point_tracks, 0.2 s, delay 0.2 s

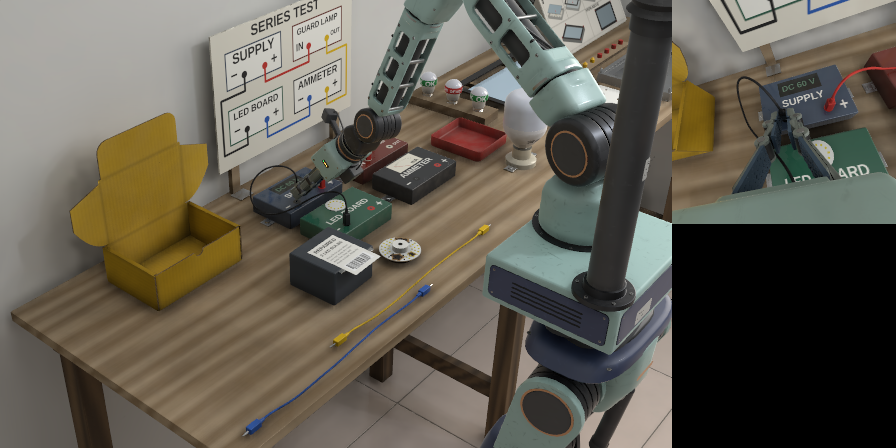R -69 -73 1983, -52 40 75, 64 -40 66, 11. Base. Camera 1090, 0 -84 -54
0: (331.9, 161.6, 1.892)
1: (296.9, 190.6, 1.973)
2: (306.8, 185.0, 1.993)
base: (0.000, 0.000, 0.000)

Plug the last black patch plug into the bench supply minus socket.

0: (331.9, 168.1, 1.900)
1: (298.9, 195.8, 1.984)
2: (305.3, 192.2, 1.997)
